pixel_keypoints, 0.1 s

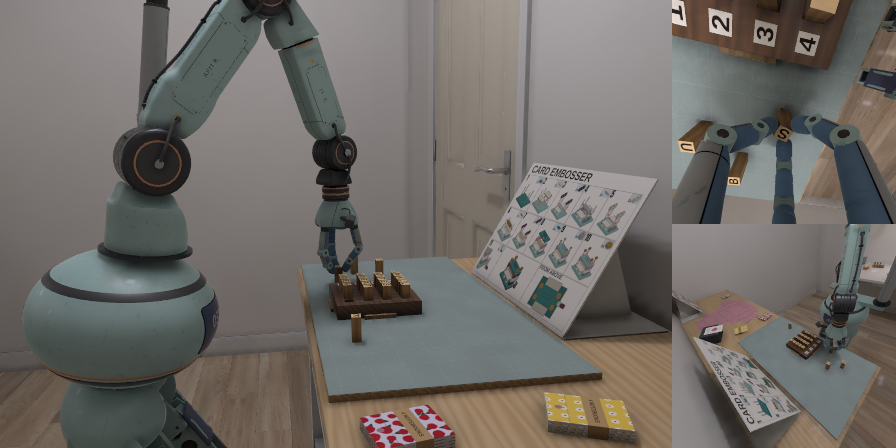R 4 93 1195, 3 98 18, -98 -1 20, 18, tips 0 -16 146, 15 8 146, -15 9 147. Base. Camera 364, -3 -98 -18

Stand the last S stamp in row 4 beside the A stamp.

R499482500506561501496560499t500502500i498500500m502498499 B500500500
